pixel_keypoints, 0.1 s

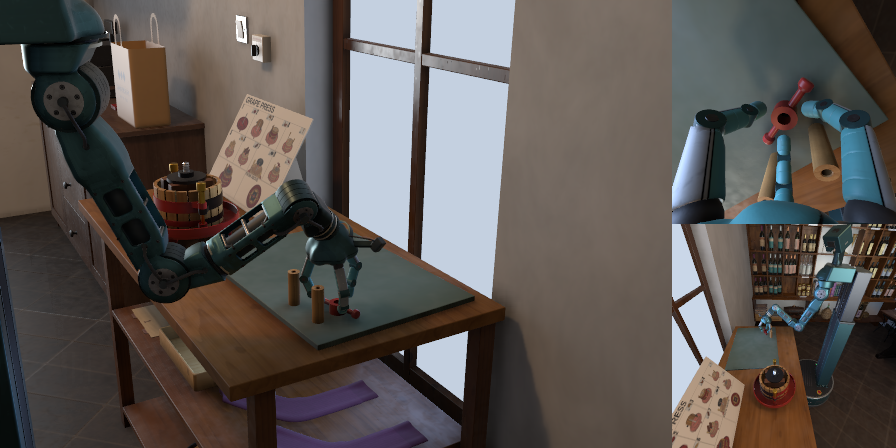R 2 144 1465, 10 90 43, -68 37 -63, 49, tips 0 -32 152, 28 16 152, -28 16 152. Base. Camera 678, 0 -94 -34

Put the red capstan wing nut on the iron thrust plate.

R495534503511606500491625505t500502500i498499500m502499500 B500500500
